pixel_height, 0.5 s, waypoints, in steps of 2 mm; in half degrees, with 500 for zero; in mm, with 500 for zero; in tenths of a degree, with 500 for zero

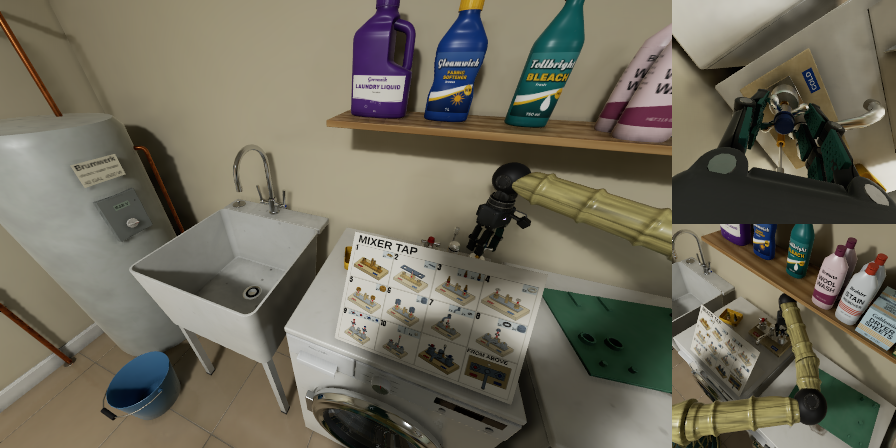R 476 484 595, 0 100 -1, -92 0 -39, 49. Base. Camera 1476, 0 56 83, 100 0 0

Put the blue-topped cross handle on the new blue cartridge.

R480247491500500500491 B500500500
